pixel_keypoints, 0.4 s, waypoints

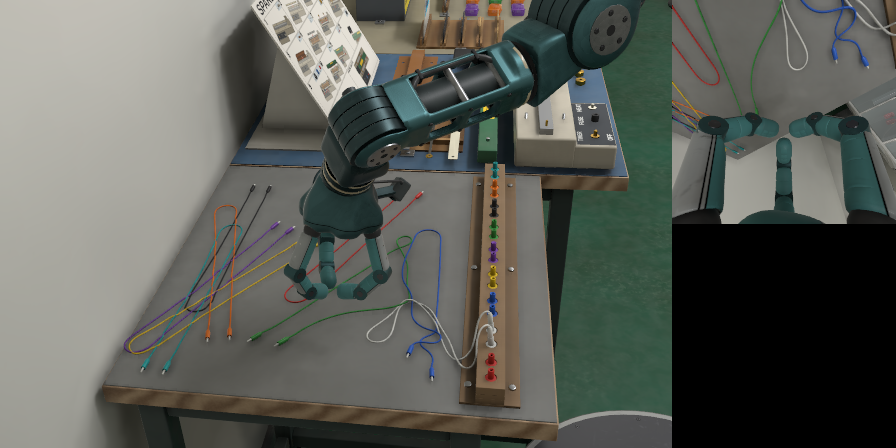R -7 83 969, -11 91 41, 18 42 -89, 15, tips 0 -16 137, 13 8 137, -14 8 137. Base. Camera 677, -6 -84 -54

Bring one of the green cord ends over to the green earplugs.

R504465500490592502496616498t500500500i500500500m500500500 B519500500
